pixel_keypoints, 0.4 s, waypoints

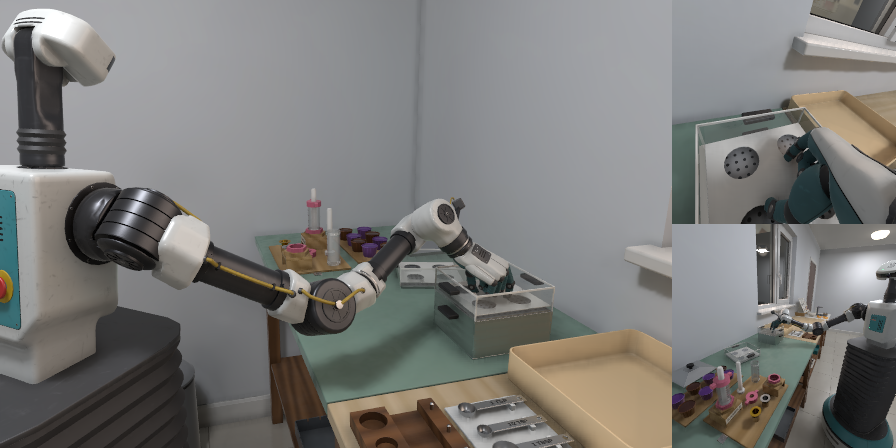R 338 152 1088, 20 81 55, 87 12 -48, 32, tips 16 14 124, 15 78 125, 6 45 62, -10 43 56, -22 42 51. Base. Camera 521, -1 -97 -25

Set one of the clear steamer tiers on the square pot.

R651537498640597500667604497t500498500i500502500m500500500r500500500l501498501 B500500500
